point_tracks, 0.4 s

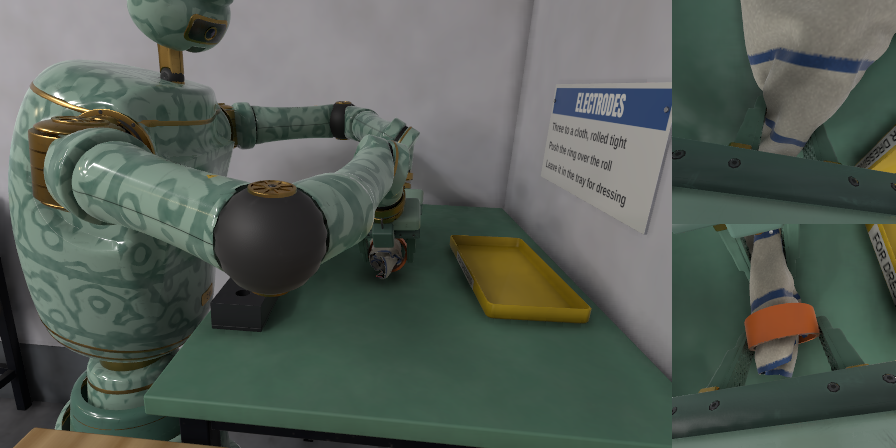R 91 53 774, 15 64 75, 98 0 -19, 66. L 105 51 860, -6 100 7, 99 7 -16, 34. Base. Camera 1184, 3 -95 -30
0: (382.4, 207.5, 0.684)
1: (362.5, 252.9, 0.782)
2: (412.0, 253.3, 0.766)
10: (393.1, 187.6, 0.852)
11: (403.2, 250.4, 0.856)
12: (375.1, 248.2, 0.864)
base: (0.000, 0.000, 0.000)

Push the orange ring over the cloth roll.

0: (380.2, 206.1, 0.700)
1: (366.0, 250.7, 0.798)
2: (406.4, 251.5, 0.783)
10: (393.1, 186.4, 0.852)
11: (400.6, 249.0, 0.856)
12: (377.6, 247.3, 0.863)
